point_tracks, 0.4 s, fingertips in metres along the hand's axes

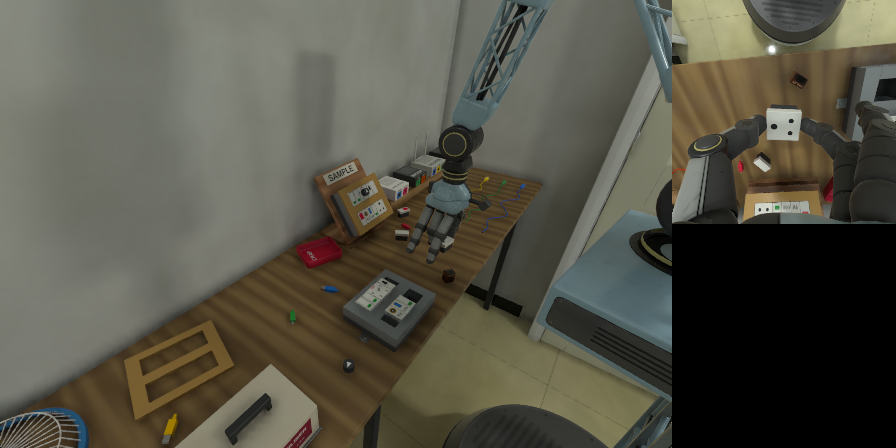R 299 39 903, 2 85 53, -75 36 -55, 42, tips 0 -34 176, 30 100 174, 0 31 178, -30 107 171. Camera 1431, -2 -85 -53
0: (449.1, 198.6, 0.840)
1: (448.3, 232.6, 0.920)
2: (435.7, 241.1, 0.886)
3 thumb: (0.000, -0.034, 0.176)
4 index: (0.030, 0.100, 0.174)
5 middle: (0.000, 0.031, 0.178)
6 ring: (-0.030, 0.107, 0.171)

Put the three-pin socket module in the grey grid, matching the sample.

0: (440.2, 209.2, 0.793)
1: (432.8, 243.6, 0.876)
2: (433.8, 254.0, 0.837)
3 thumb: (0.000, -0.030, 0.175)
4 index: (0.030, 0.109, 0.169)
5 middle: (0.000, 0.023, 0.176)
6 ring: (-0.030, 0.116, 0.164)
